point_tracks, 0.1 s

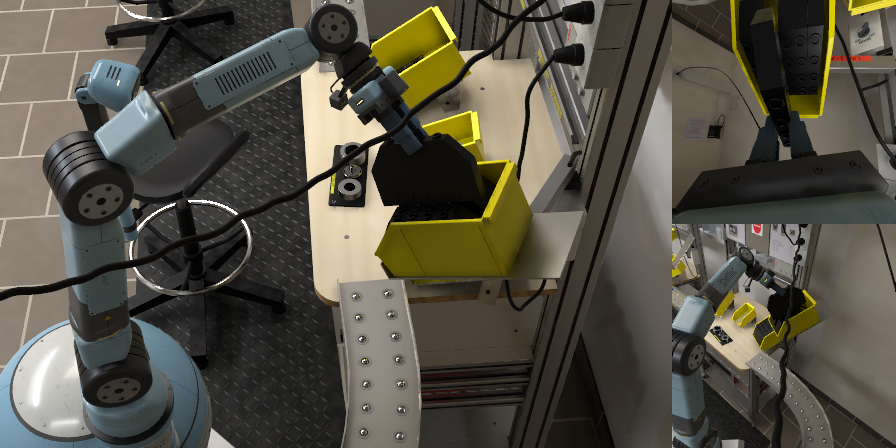R 130 -135 1515, 63 77 11, 49 -51 70, 19. Camera 1579, -1 -66 -75
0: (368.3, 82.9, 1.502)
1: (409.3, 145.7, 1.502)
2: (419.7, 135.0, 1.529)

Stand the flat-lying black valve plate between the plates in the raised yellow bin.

0: (368.7, 82.7, 1.505)
1: (412.3, 142.7, 1.511)
2: (417.7, 137.1, 1.525)
